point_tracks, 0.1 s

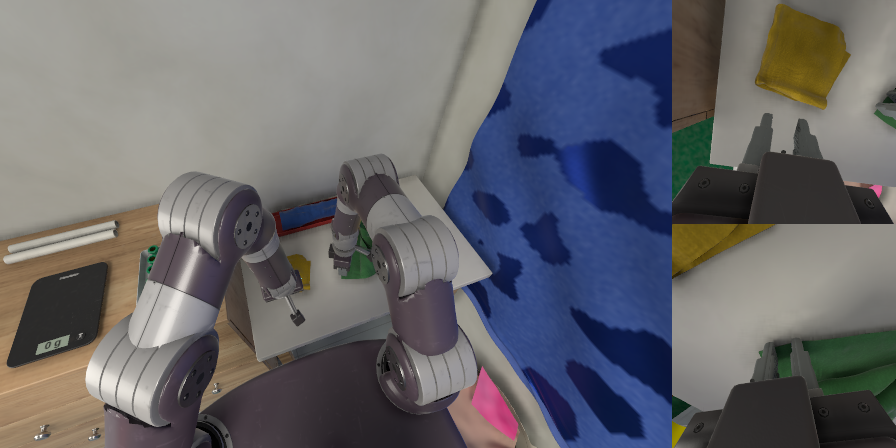R 25 147 923, 0 62 79, 19 -77 60, 19. L -141 185 776, -10 35 93, 94 -27 20, 28. Base. Head -20 52. Camera 832, 0 -61 -79
0: (343.5, 247.7, 0.829)
1: (341.7, 273.0, 0.911)
2: (343.8, 262.6, 0.935)
10: (280.4, 283.6, 0.665)
11: (292.4, 287.2, 0.781)
12: (275.3, 292.7, 0.772)
base: (0.000, 0.000, 0.000)
head: (-0.350, 0.908)

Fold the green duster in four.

0: (340.0, 250.3, 0.825)
1: (338.4, 275.6, 0.907)
2: (340.6, 265.1, 0.931)
10: (280.5, 283.5, 0.665)
11: (292.4, 287.2, 0.781)
12: (275.3, 292.6, 0.772)
